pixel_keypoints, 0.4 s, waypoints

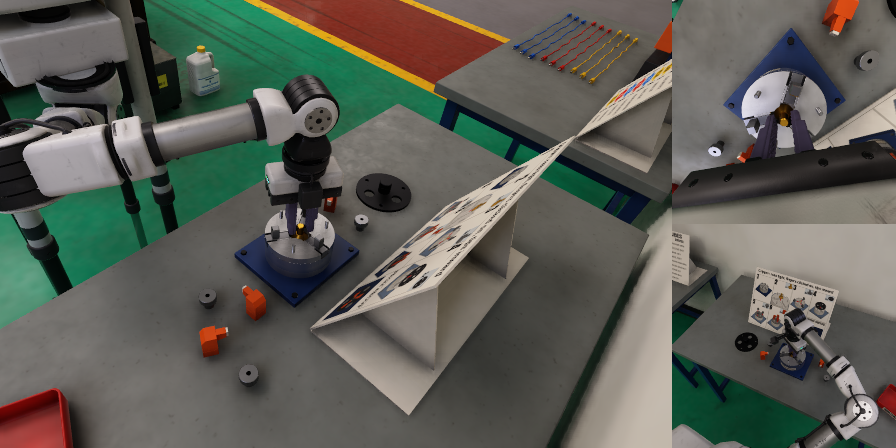R -60 1 747, -11 70 70, 94 -15 30, 20. Base. Camera 1467, 12 -70 -71

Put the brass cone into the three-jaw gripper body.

R453399462438491466462486467 B500500500
